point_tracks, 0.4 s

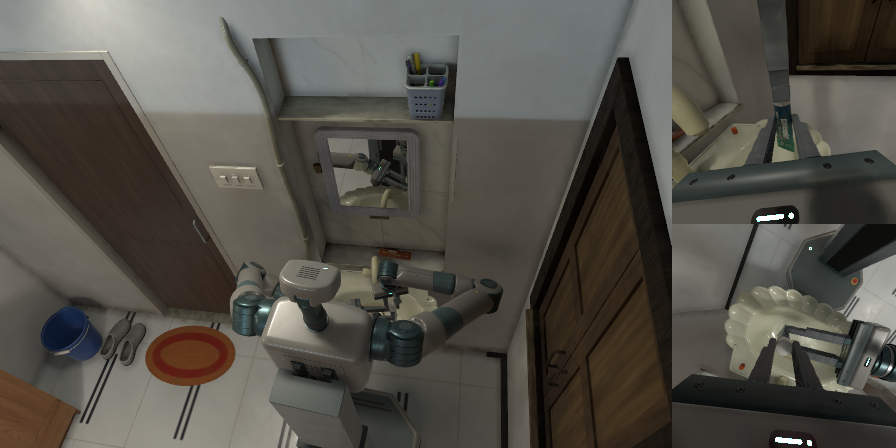R 222 322 1996, 15 58 80, -98 20 3, 30. L 218 361 2046, 98 -2 19, 14 75 -65, 30. Base. Camera 2827, -14 -58 -80
0: (389.5, 290.5, 1.900)
1: (397.5, 303.7, 1.995)
2: (385.1, 306.2, 1.997)
10: (360.2, 314.1, 2.023)
11: (390.5, 317.9, 2.029)
12: (387.8, 307.1, 2.062)
base: (0.000, 0.000, 0.000)

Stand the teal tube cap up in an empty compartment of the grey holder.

0: (389.1, 290.6, 1.899)
1: (396.8, 304.2, 1.994)
2: (385.0, 306.1, 1.997)
10: (360.5, 313.8, 2.024)
11: (390.6, 317.1, 2.032)
12: (388.3, 307.3, 2.061)
